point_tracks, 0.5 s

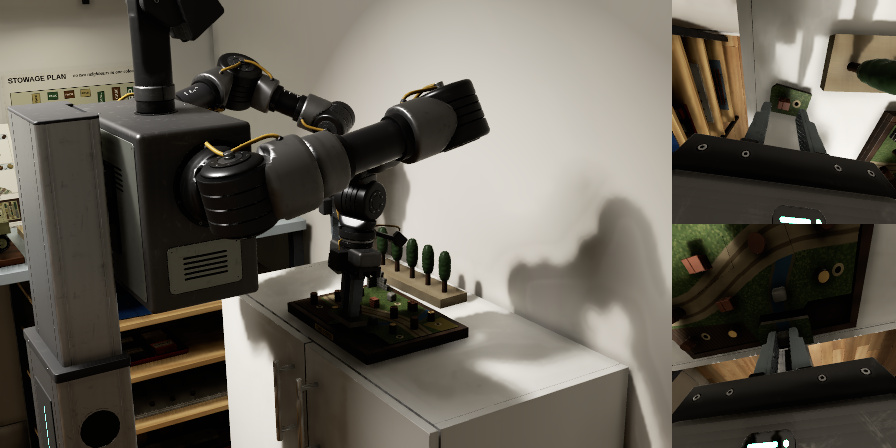R 26 156 1678, -8 97 22, 50 23 -84, 16. L 10 45 2083, 3 96 28, 36 25 -90, 36. Base. Camera 1481, -3 -96 -28
0: (354.8, 244.4, 1.652)
1: (344.1, 304.0, 1.693)
2: (354.0, 309.9, 1.663)
10: (337.9, 192.2, 2.049)
11: (343.7, 246.0, 2.058)
12: (334.9, 239.5, 2.108)
base: (0.000, 0.000, 0.000)

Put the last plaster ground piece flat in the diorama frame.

0: (356.1, 250.3, 1.657)
1: (347.3, 311.1, 1.690)
2: (352.9, 314.4, 1.674)
10: (337.7, 198.9, 2.053)
11: (343.6, 252.5, 2.062)
12: (334.7, 245.9, 2.112)
